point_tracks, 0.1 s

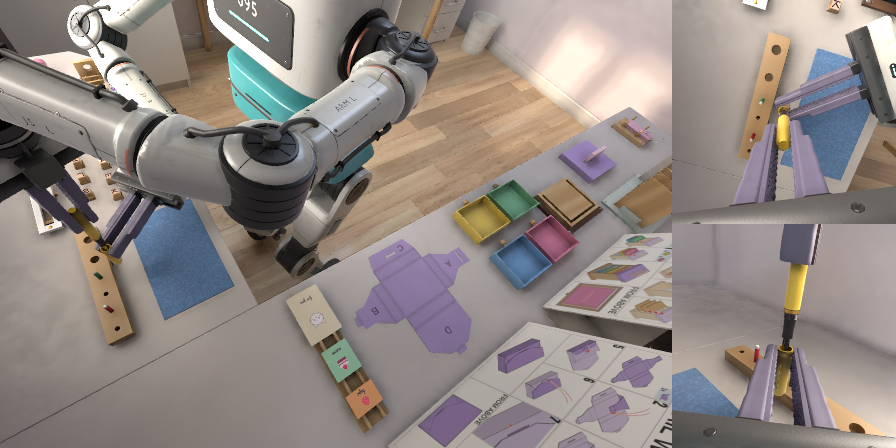R -413 44 586, -30 86 -42, -95 -32 1, 16. L -395 -8 494, -17 53 83, 52 -66 53, 14. Base. Camera 661, 16 -52 -84
0: (145.3, 193.8, 0.637)
1: (118.4, 250.4, 0.586)
2: (100.2, 244.1, 0.586)
10: (31.7, 165.2, 0.395)
11: (89.5, 211.0, 0.504)
12: (68.5, 225.4, 0.485)
base: (0.000, 0.000, 0.000)

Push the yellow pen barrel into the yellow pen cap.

0: (145.3, 193.7, 0.636)
1: (116.9, 249.9, 0.586)
2: (101.7, 244.6, 0.586)
10: (35.9, 170.9, 0.402)
11: (90.8, 215.6, 0.510)
12: (72.7, 228.2, 0.494)
